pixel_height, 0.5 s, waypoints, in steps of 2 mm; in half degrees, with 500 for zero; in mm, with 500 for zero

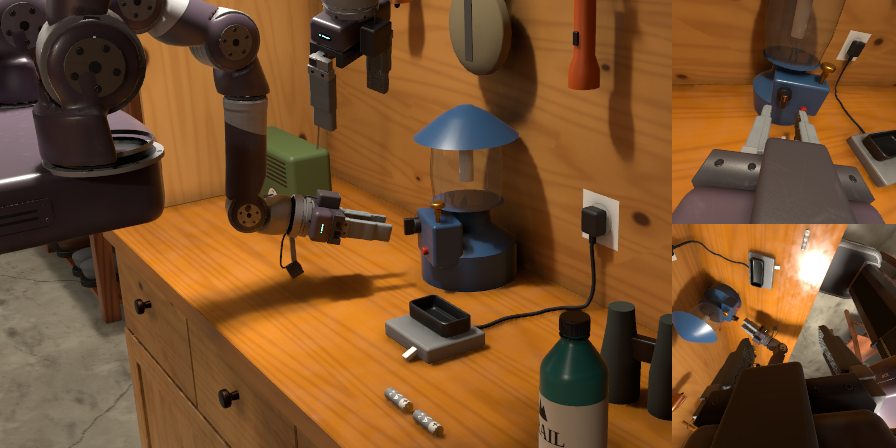R 2 280 1244, -4 94 33, -64 23 -73, 94. L 37 579 1606, 95 26 17, 18 0 -98, 36. Camera 1538, -2 33 94, 100 6 0

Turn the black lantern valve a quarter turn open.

R351099629500500500500 L401225479500498500500
